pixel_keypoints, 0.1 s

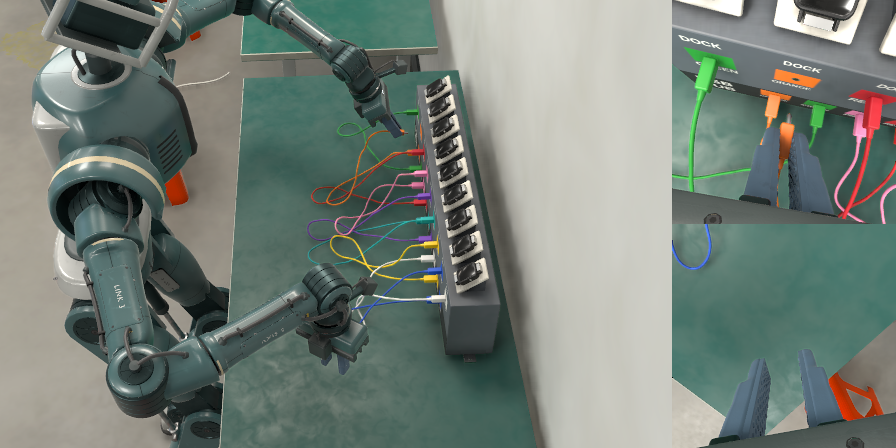R -1 231 1517, 6 64 76, 85 37 -38, 24. L 133 -210 2012, 50 59 63, 3 72 -69, 9. Base. Camera 1427, -2 -69 -72

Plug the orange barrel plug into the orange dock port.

R494644500 L542302499567361501567352498 B500500500
